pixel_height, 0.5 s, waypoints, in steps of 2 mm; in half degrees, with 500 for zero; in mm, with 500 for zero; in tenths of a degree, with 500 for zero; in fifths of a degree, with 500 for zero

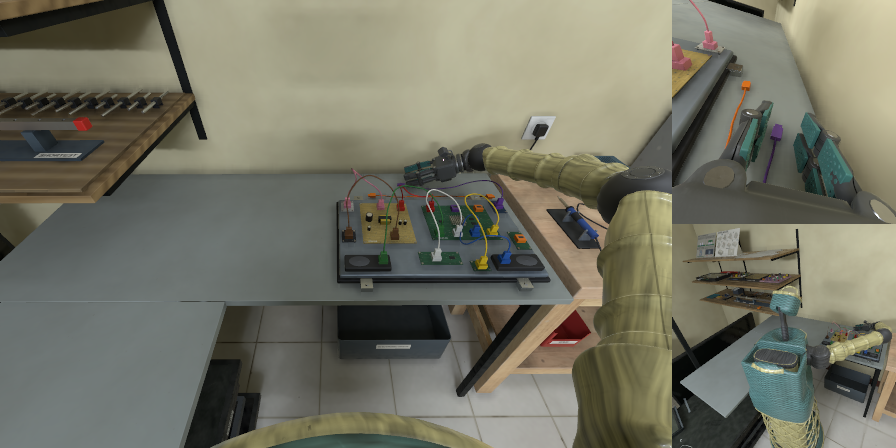R 265 581 890, -89 43 18, 21 1 98, 40. Base. Head -12 42. Camera 1487, 0 67 74, 100 0 0

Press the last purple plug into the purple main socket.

R410175452501501500500 B500500500
